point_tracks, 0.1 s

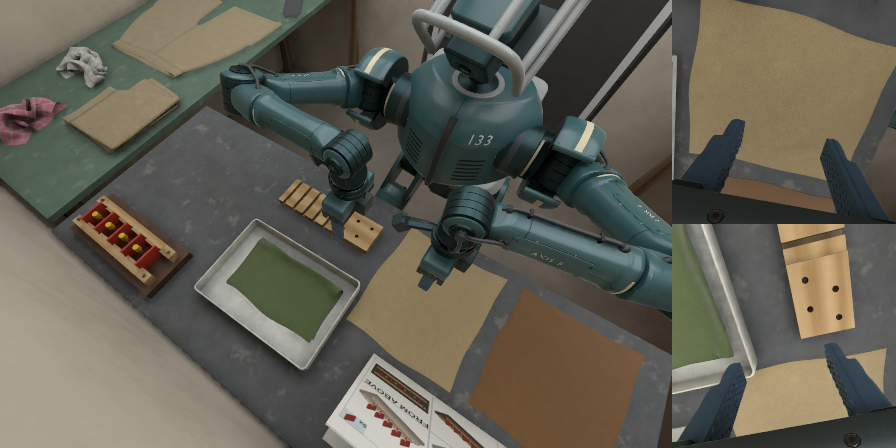R 28 -8 700, 4 49 87, 57 -73 38, 67. L 189 88 634, 3 49 87, 58 -72 38, 65. Base. Camera 1576, -4 -49 -87
0: (347.5, 186.0, 0.595)
1: (336.6, 234.1, 0.683)
2: (359.1, 204.6, 0.716)
10: (449.4, 240.9, 0.529)
11: (442.6, 252.0, 0.650)
12: (422.3, 285.9, 0.618)
base: (0.000, 0.000, 0.000)

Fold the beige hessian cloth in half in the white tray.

0: (347.3, 185.9, 0.595)
1: (336.5, 234.1, 0.684)
2: (359.0, 204.6, 0.717)
10: (449.2, 240.8, 0.529)
11: (442.4, 251.9, 0.650)
12: (422.1, 285.8, 0.617)
base: (0.000, 0.032, 0.000)
